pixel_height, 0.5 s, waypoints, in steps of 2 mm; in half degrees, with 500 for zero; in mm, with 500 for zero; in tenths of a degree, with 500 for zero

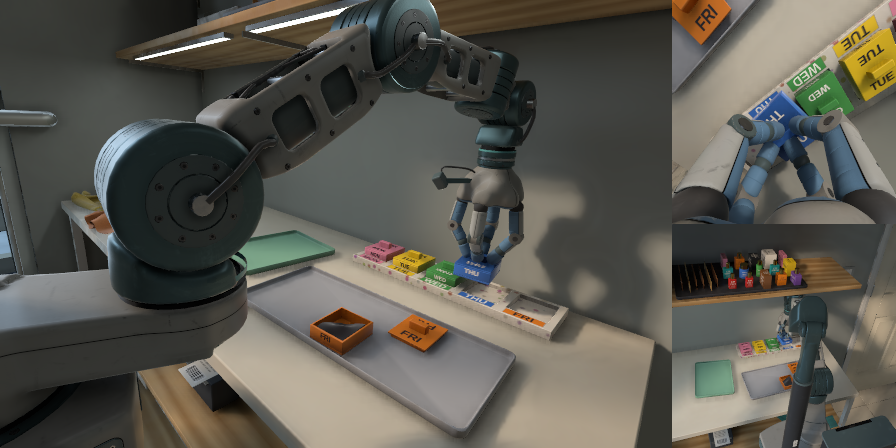R 280 221 614, 2 100 4, 61 -5 79, 6, tips 0 -12 157, 21 0 159, 0 13 156, -21 0 159. Base. Camera 1102, 1 28 96, 100 -5 0

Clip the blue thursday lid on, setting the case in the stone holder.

R494251440501514499494t500513493i472500485m500481488r528500485 B500500500
